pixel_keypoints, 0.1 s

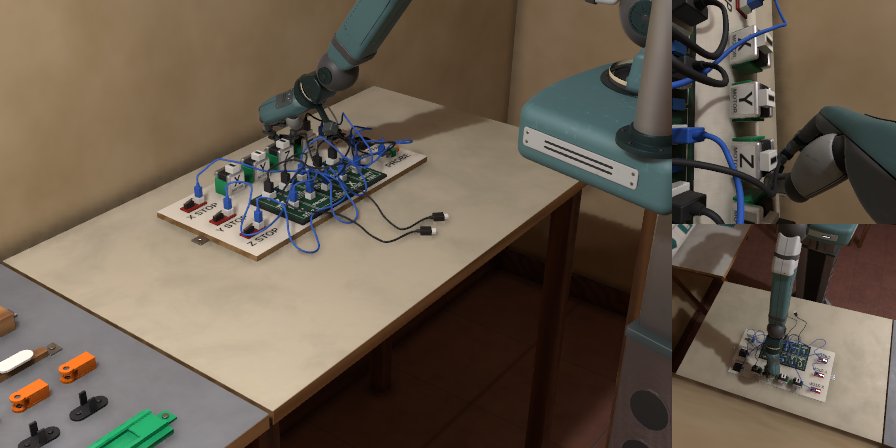R -105 -171 1944, 3 46 89, -100 -6 6, 5, tips 16 32 124, 16 59 126, 7 45 64. Base. Camera 867, -1 -87 -49

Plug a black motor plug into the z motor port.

R441315499450367499441366499t502513496i502489496m500500499 B500500500
